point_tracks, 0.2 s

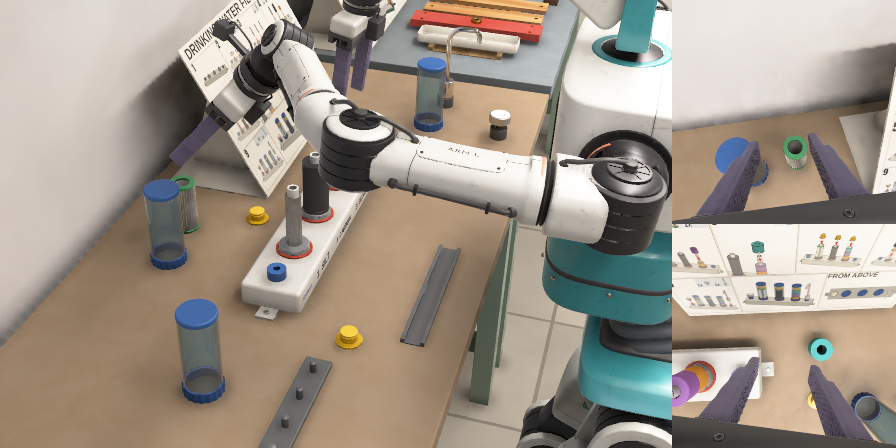R 23 -243 1796, -12 78 61, 48 -50 72, 65. L -232 -125 1562, -63 50 59, 31 -53 79, 64. Base. Camera 1807, 0 -83 -56
0: (356.0, 30.9, 1.722)
1: (336.3, 99.6, 1.765)
2: (358.0, 81.0, 1.827)
10: (231.9, 100.7, 1.491)
11: (200.1, 132.2, 1.595)
12: (177.5, 157.0, 1.529)
base: (0.000, 0.000, 0.000)

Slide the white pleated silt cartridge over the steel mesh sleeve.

0: (361.0, 35.4, 1.768)
1: (338.6, 100.9, 1.813)
2: (361.8, 82.7, 1.874)
10: (219.5, 110.1, 1.521)
11: (188.7, 139.9, 1.625)
12: (165.9, 164.5, 1.560)
